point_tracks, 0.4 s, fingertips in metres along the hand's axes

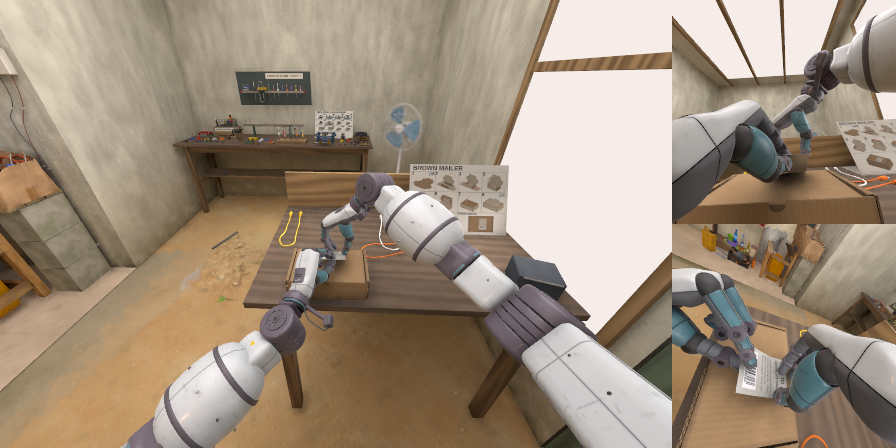R 8 82 805, 6 87 49, -90 -17 41, 24, tips 21 36 154, 30 80 155, 6 80 155. L -17 107 730, 48 -5 87, 21 98 -6, 0, tips 22 -49 152, 25 -64 154, 9 -56 78. Base. Head 0 31. Camera 1413, 0 -85 -52
0: (335.1, 215.9, 0.746)
1: (343.4, 249.0, 0.796)
2: (331.5, 246.2, 0.814)
3 thumb: (0.021, 0.036, 0.154)
4 index: (0.030, 0.080, 0.155)
5 middle: (0.006, 0.080, 0.155)
10: (306.1, 266.8, 0.625)
11: (330.2, 261.6, 0.729)
12: (328.8, 255.1, 0.730)
13 thumb: (0.022, -0.049, 0.152)
14 index: (0.025, -0.064, 0.154)
15 middle: (0.009, -0.056, 0.078)
base: (0.000, 0.000, 0.000)
head: (0.000, 0.550)

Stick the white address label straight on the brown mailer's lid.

0: (335.2, 219.5, 0.751)
1: (343.4, 252.2, 0.801)
2: (331.5, 249.4, 0.819)
4 index: (0.030, 0.081, 0.155)
5 middle: (0.006, 0.080, 0.154)
10: (306.5, 266.8, 0.625)
11: (330.5, 261.6, 0.729)
12: (329.1, 255.1, 0.730)
13 thumb: (0.026, -0.062, 0.147)
14 index: (0.027, -0.050, 0.148)
base: (0.000, 0.000, -0.001)
